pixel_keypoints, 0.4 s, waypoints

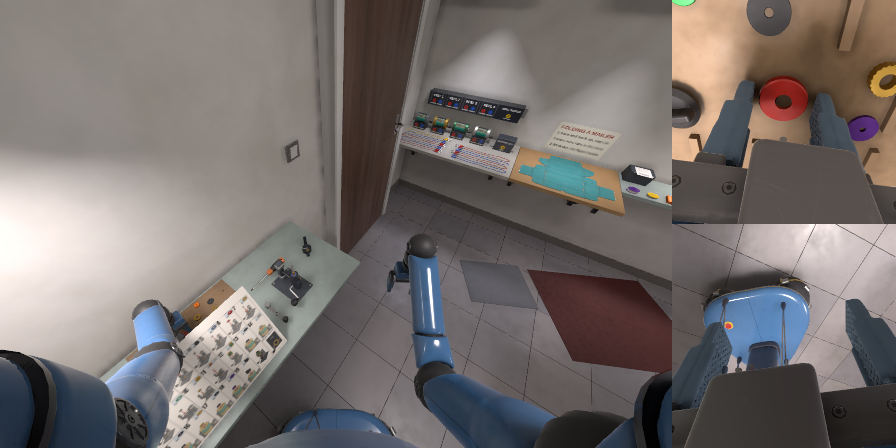R 235 218 798, 0 69 72, 100 2 -2, 94. L -587 428 887, 0 69 73, 66 -55 52, 47. Base. Camera 962, 0 -69 -73

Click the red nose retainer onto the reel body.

R575564499550592499583593499 L330648501355655501338676501 B500501500
